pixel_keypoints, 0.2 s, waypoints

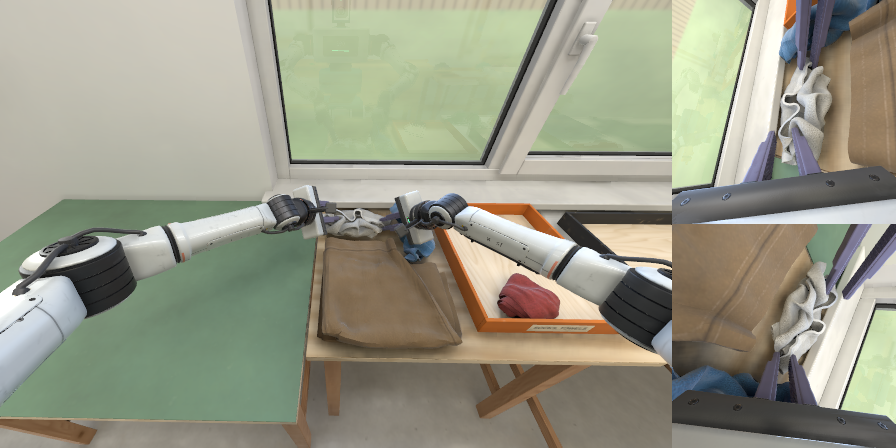R 156 -2 755, -32 10 94, -30 -95 0, 17. L -10 -35 744, 40 -4 92, 24 97 -6, 29. Base. Head 0 41. Camera 531, 0 -75 -66

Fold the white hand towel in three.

R571491501 L478481506 B500500500
